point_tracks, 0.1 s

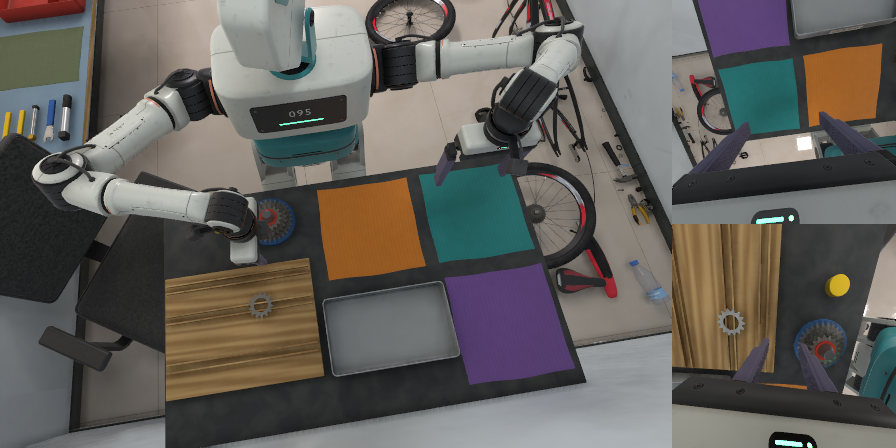R -178 58 881, 3 31 95, -8 -95 31, 55. L 286 -106 788, 2 32 95, -99 15 -2, 128. Base. Camera 939, -3 -32 -95
0: (247.0, 233.3, 0.767)
1: (260.1, 262.9, 0.869)
2: (259.6, 232.4, 0.892)
10: (490.9, 143.8, 0.674)
11: (435.5, 178.2, 0.786)
12: (503.9, 168.0, 0.789)
base: (0.000, 0.000, 0.000)

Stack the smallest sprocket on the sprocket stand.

0: (245.5, 255.2, 0.760)
1: (257.6, 286.8, 0.859)
2: (259.5, 247.9, 0.889)
10: (490.8, 143.9, 0.674)
11: (435.5, 178.3, 0.786)
12: (503.8, 168.1, 0.789)
